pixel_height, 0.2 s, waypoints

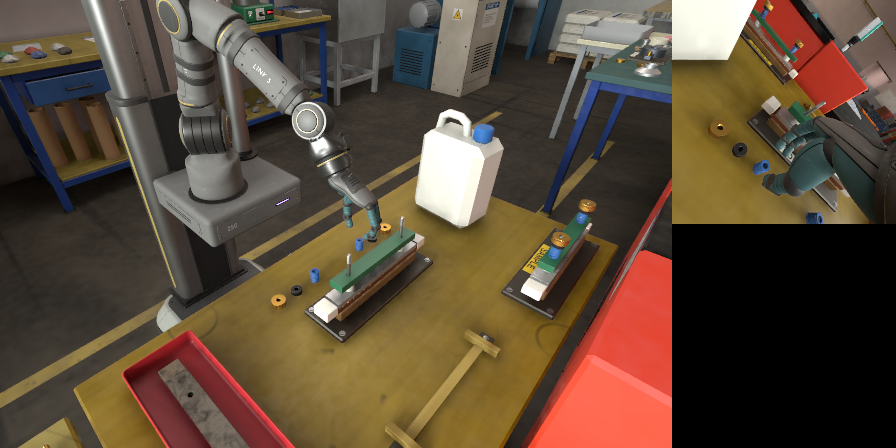R 45 445 593, 0 100 0, 72 0 -69, 35, tips 12 16 104, 20 63 105, 5 63 105. Base. Camera 497, 0 59 81, 100 0 0

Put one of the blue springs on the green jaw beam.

R358233038500500500497t501503500i499498500m500498500 B500500500
